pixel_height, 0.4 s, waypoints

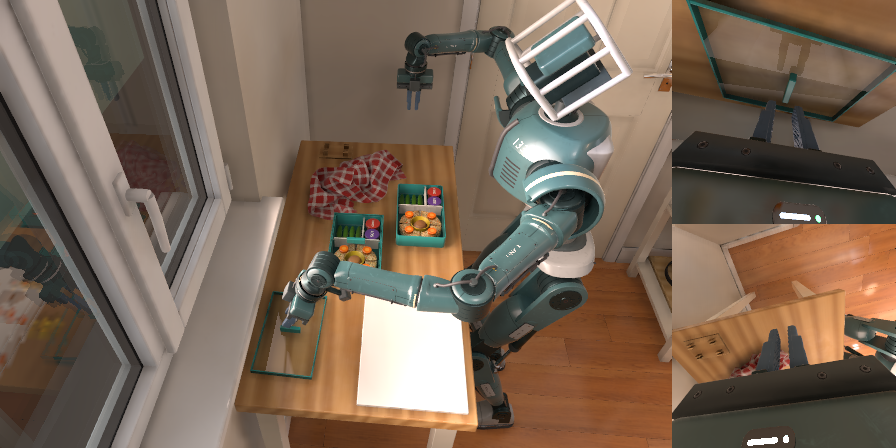R 225 945 1522, 1 100 0, 99 -1 -11, 13. L -139 1034 753, -43 90 8, -14 2 -99, 24. Base. Camera 1099, -2 70 72, 100 3 0

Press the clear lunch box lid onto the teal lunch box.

R412104154 L290321049499502500494 B499500500
